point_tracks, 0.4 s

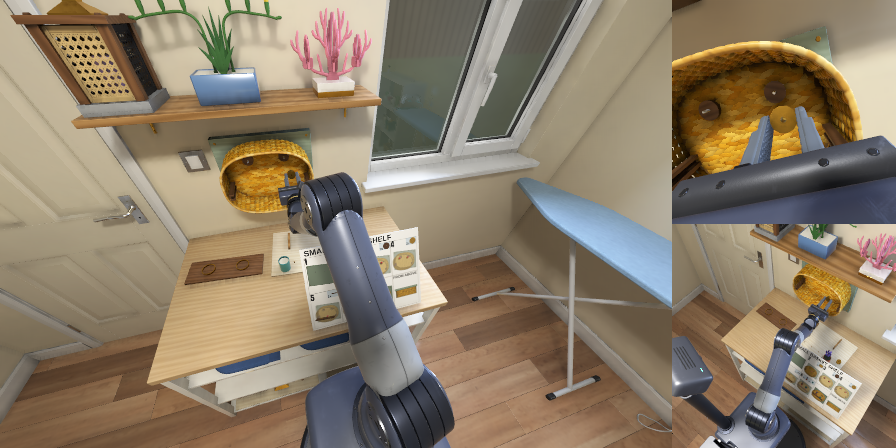R -169 -181 854, -24 -79 56, 97 -18 17, 30. Base. Head -14 43. Camera 810, 0 -73 -68
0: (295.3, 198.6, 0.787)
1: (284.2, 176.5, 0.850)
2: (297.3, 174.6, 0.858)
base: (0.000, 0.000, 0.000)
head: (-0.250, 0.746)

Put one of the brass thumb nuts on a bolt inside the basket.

0: (289.6, 194.4, 0.795)
1: (282.1, 168.6, 0.843)
2: (287.5, 167.9, 0.847)
head: (-0.252, 0.746)
